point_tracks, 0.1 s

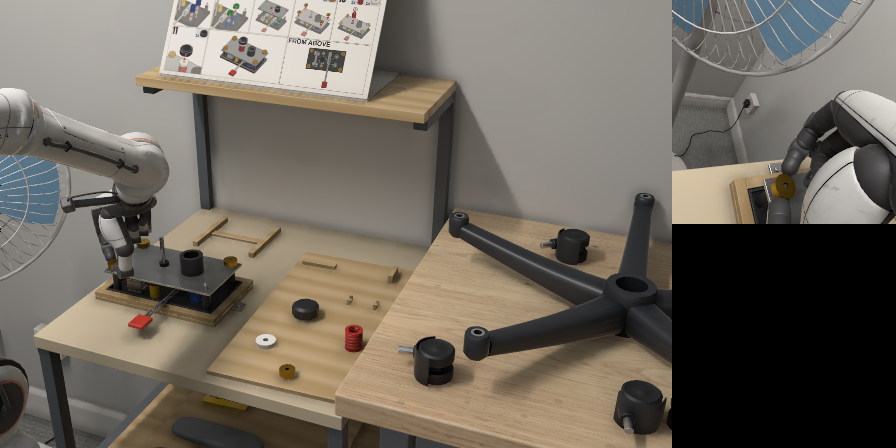R -403 81 1495, -4 88 47, -47 -43 77, 16, tips 24 40 154, 26 90 156, 9 63 99, -14 59 88, -31 58 79. Base. Camera 785, 1 -90 -44
0: (109.9, 208.8, 1.439)
1: (118.7, 271.5, 1.482)
2: (113.5, 262.4, 1.509)
3: (0.024, 0.040, 0.154)
4: (0.026, 0.090, 0.156)
5: (0.009, 0.063, 0.099)
6: (-0.014, 0.059, 0.088)
7: (-0.031, 0.058, 0.079)
base: (0.000, 0.000, 0.000)

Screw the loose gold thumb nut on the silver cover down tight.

0: (110.0, 208.8, 1.439)
1: (118.5, 271.1, 1.483)
2: (113.8, 262.8, 1.508)
3: (0.010, 0.043, 0.154)
4: (0.038, 0.087, 0.156)
5: (0.009, 0.063, 0.098)
7: (-0.030, 0.058, 0.078)
